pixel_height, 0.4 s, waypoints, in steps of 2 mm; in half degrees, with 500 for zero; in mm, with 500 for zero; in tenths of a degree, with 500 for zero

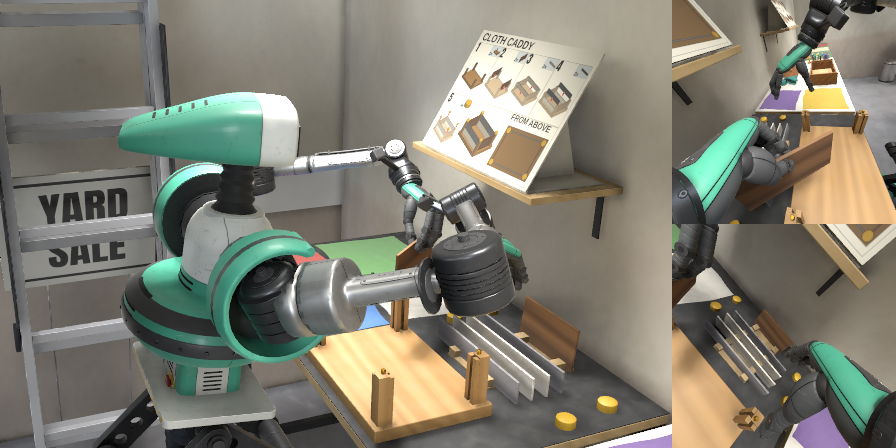R 295 617 1377, 0 100 0, 76 0 65, 96, tips 15 -12 123, 21 106 124, 4 106 125, -13 107 122, -28 104 102. L 179 609 1584, -20 88 -43, -78 12 61, 0, tips 16 -40 124, 20 -56 126, 3 -53 125, -12 -50 121, -26 -50 109. Base. Camera 1660, 1 34 94, 100 -2 0

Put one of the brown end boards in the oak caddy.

R486288522 L375244523500557501500t501464480i500526487m501508496r501505498l500500500 B500500500
